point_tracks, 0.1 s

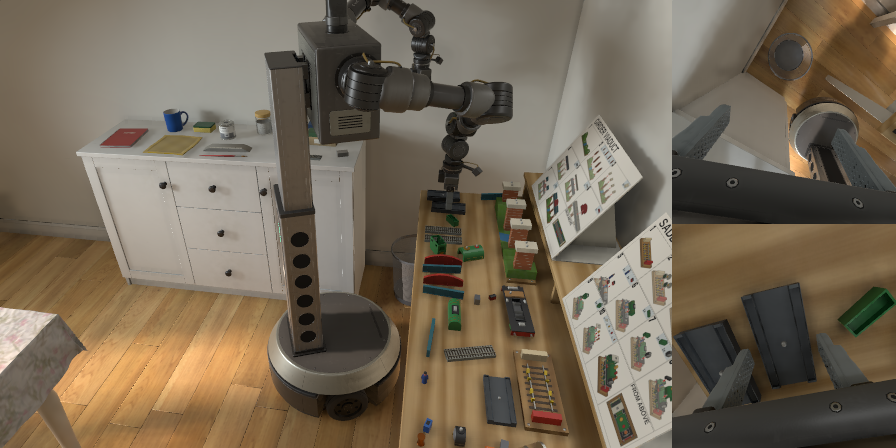R 403 -83 1727, 3 84 54, -23 53 -82, 69. L 349 -535 2019, 3 84 54, 20 53 -83, 110. Base. Camera 1716, -3 -84 -54
0: (451.4, 169.4, 1.663)
1: (448.5, 193.7, 1.764)
2: (447.7, 206.0, 1.691)
10: (420.6, 65.3, 1.954)
11: (424.2, 99.5, 1.965)
12: (413.5, 89.9, 2.073)
base: (0.000, 0.000, 0.000)

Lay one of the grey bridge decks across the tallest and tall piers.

0: (450.9, 174.2, 1.673)
1: (448.1, 198.1, 1.774)
2: (447.2, 210.5, 1.702)
